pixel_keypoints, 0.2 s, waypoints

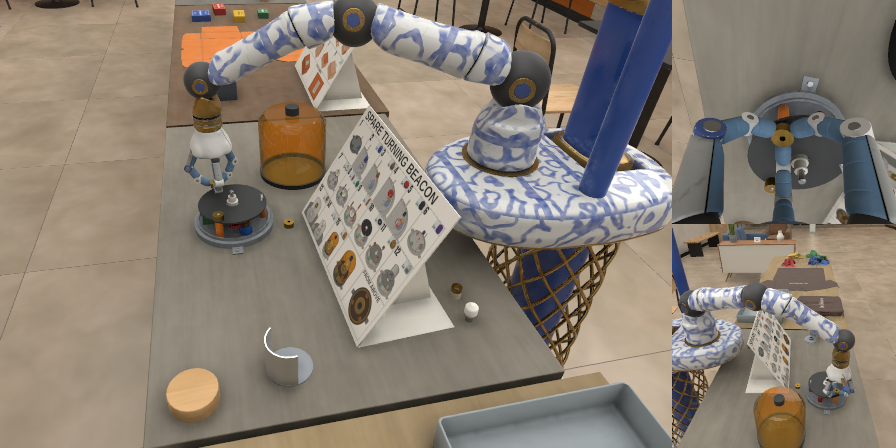R -277 -88 1181, -3 80 60, 99 10 -8, 19, tips 0 -18 132, 15 8 132, -15 8 132. Base. Camera 722, 4 -80 -60

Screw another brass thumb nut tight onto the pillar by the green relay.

R374376503375445503385446504t500503499i496498498m504497497 B500500500
